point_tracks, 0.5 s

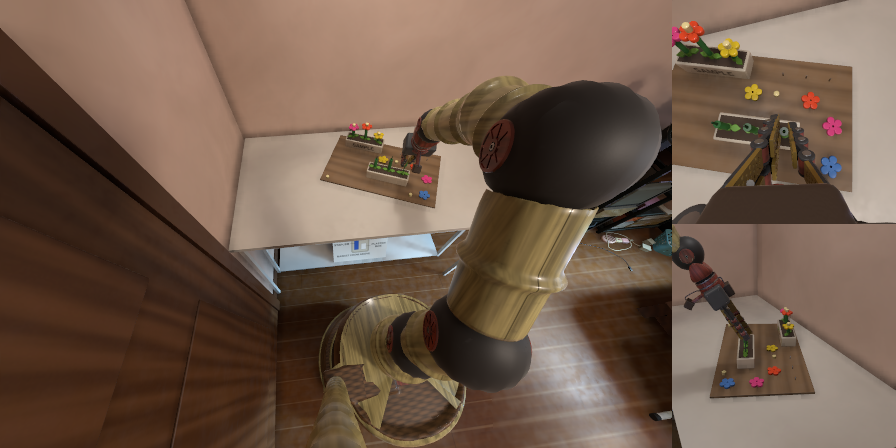R 269 -241 845, 7 3 100, 99 12 -8, 11. Camera 730, 0 -51 -86
0: (415.5, 147.5, 0.726)
1: (402.2, 158.7, 0.847)
2: (410.6, 159.5, 0.844)

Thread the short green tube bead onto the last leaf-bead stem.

0: (415.0, 149.2, 0.731)
1: (403.2, 160.1, 0.852)
2: (408.6, 160.7, 0.850)
